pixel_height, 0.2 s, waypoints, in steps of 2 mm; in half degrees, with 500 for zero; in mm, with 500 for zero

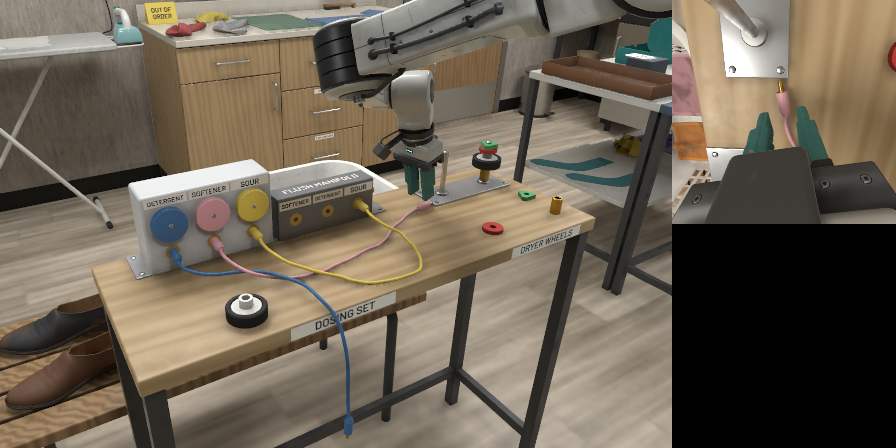R 184 491 1082, 16 98 14, 68 0 -74, 29. Camera 1342, 0 47 88, 100 -1 0

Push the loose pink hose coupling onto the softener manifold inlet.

R420189425500502500500
